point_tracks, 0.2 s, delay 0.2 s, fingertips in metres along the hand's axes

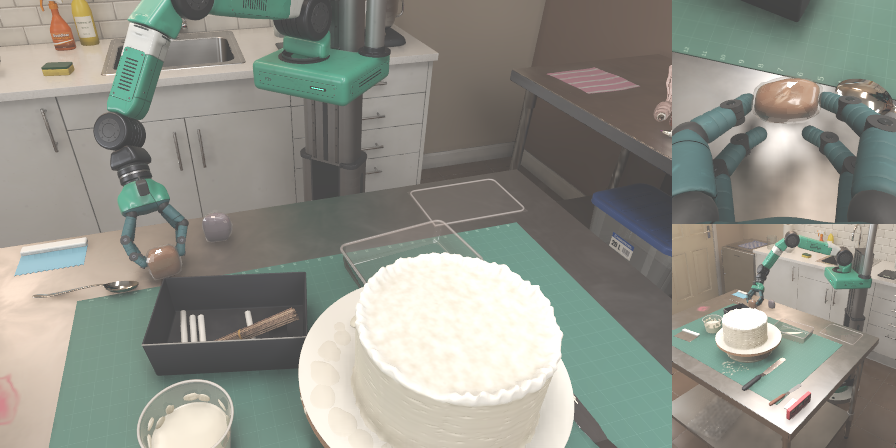R -335 61 976, 33 94 -1, -86 30 -42, 55, tips 18 -32 147, 18 38 147, -18 26 146, -18 -26 147. Camera 638, 0 -82 -57
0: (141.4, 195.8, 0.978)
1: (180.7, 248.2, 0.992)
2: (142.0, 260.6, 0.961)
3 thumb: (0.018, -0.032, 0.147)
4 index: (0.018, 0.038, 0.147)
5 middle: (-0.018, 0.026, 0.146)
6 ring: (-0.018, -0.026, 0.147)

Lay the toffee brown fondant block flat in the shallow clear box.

0: (141.3, 195.9, 0.978)
1: (175.8, 249.8, 0.988)
2: (146.9, 259.1, 0.965)
3 thumb: (0.018, -0.023, 0.144)
4 index: (0.018, 0.022, 0.144)
5 middle: (-0.018, 0.018, 0.143)
6 ring: (-0.018, -0.018, 0.143)
